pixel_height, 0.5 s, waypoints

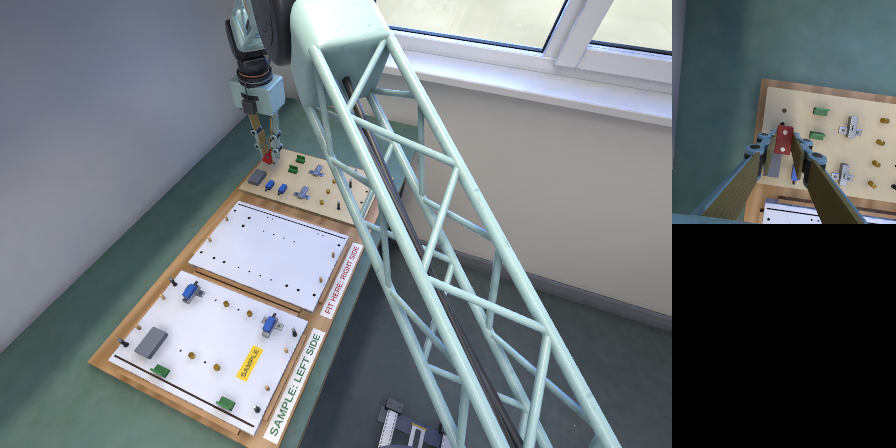R -211 653 830, -1 100 1, 93 1 -38, 28. Camera 750, 0 78 63, 100 0 0

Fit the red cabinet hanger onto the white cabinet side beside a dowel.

R246193101498500499472
